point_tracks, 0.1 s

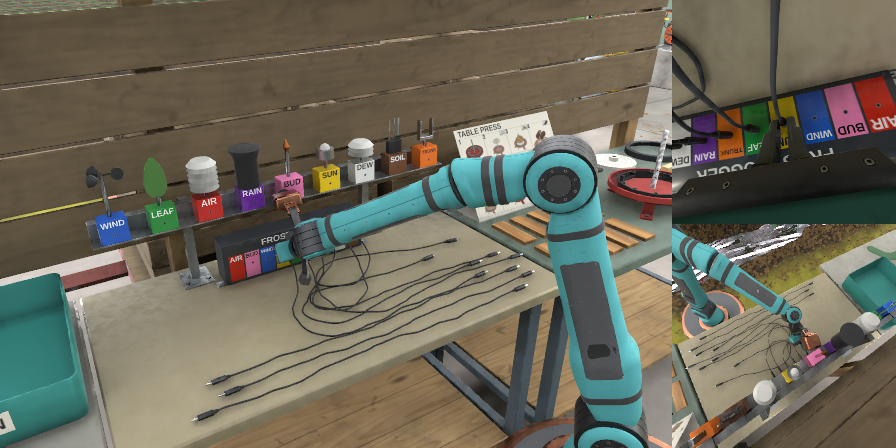R -134 83 1451, -37 22 90, -87 25 -42, 10. Camera 768, -4 -90 -44
0: (299.2, 245.6, 1.343)
1: (290.5, 252.1, 1.458)
2: (280.2, 255.1, 1.445)

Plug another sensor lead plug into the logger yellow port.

0: (299.3, 245.6, 1.342)
1: (292.8, 251.4, 1.460)
2: (277.8, 255.8, 1.441)
